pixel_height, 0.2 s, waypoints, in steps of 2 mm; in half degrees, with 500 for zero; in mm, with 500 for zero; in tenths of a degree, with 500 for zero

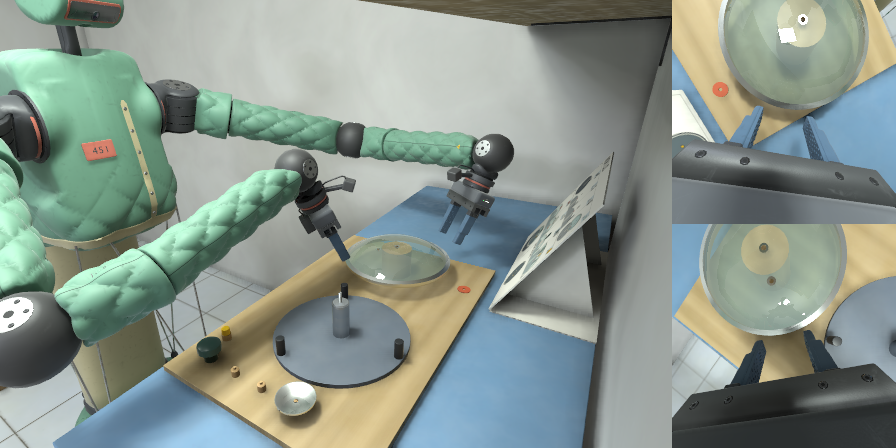R -2 408 812, 41 91 11, 26 0 -97, 54. L 268 412 886, -41 91 -11, -26 0 97, 57. Base. Camera 1325, -1 39 92, 100 3 0

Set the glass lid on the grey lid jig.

R340250456500500500503 L450232457 B500500500
